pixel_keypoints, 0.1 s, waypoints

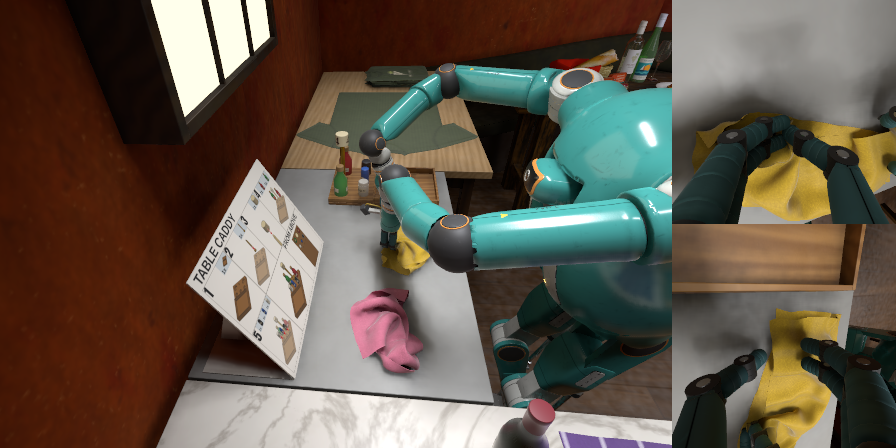R 205 -42 1145, 46 73 50, 88 -31 -35, 36, tips 0 -27 146, 12 25 146, -12 26 146. L 152 50 1064, 7 64 76, 34 -73 59, 0, tips 0 7 144, 12 -2 146, -12 -3 145. Base. Camera 711, -4 -79 -61

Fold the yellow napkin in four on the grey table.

R552432504560484503575476505t500501500i500499500m500499500 L555484503555524502553532502t500487493i500509495m500510495 B500500500
